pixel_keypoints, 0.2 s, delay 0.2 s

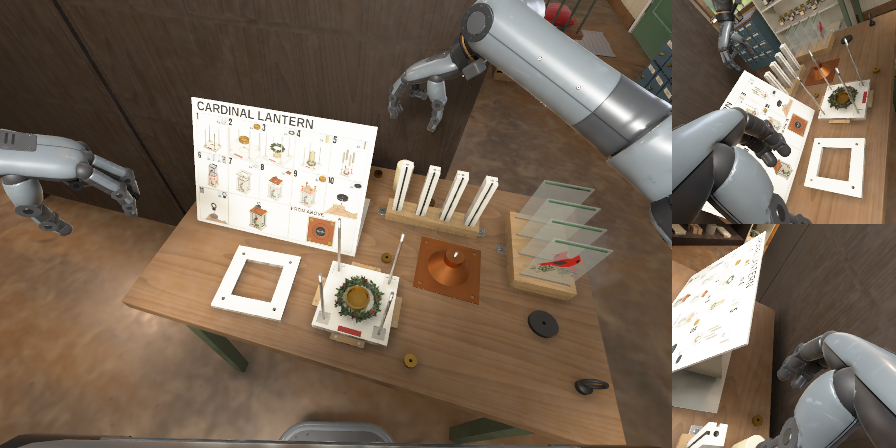R 160 -220 637, -1 62 79, -79 -48 37, 65, tips 17 6 124, 27 87 125, 6 88 124, -13 41 67. L -325 -13 422, 1 61 80, -87 39 -29, 64, tips 17 -6 124, 27 -87 125, 6 -87 125, -13 -40 67. Base. Head 1 53. Camera 1496, 0 -60 -80

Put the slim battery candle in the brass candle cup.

R584308685586392654561363666t500500500i500500500m500500500r500500500 L190377501t500499500i500500500m500500500r500500500 B500500500
